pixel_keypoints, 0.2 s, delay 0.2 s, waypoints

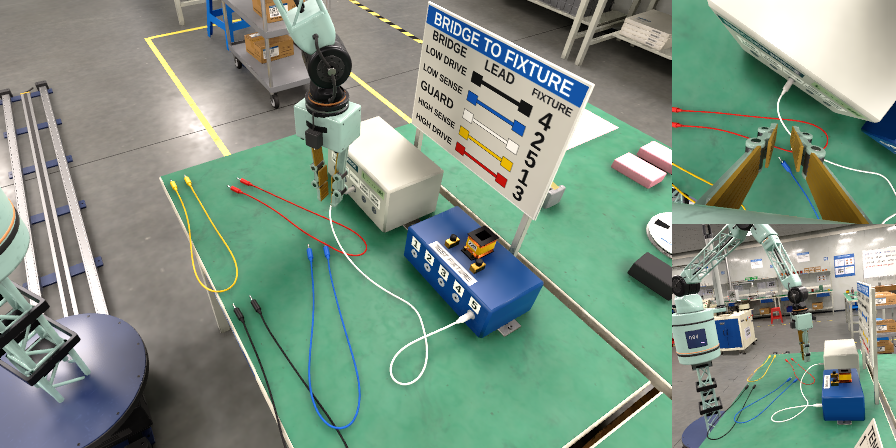R -16 -75 1116, 1 70 71, 83 39 -40, 28. Base. Camera 841, 1 -71 -71

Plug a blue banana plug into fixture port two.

R480415464471475459491477473 B500500500
